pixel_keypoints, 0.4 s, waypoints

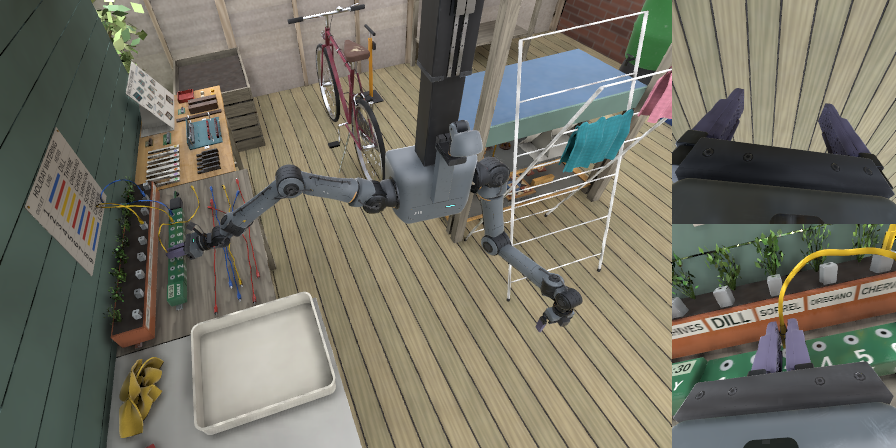R -642 113 1472, -95 31 4, -21 -71 67, 12. L 902 425 1593, 9 67 74, 98 -21 7, 94. Base. Camera 1976, -9 -67 -74

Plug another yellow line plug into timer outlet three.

R364528500335545503335539497 L722628500 B500500500
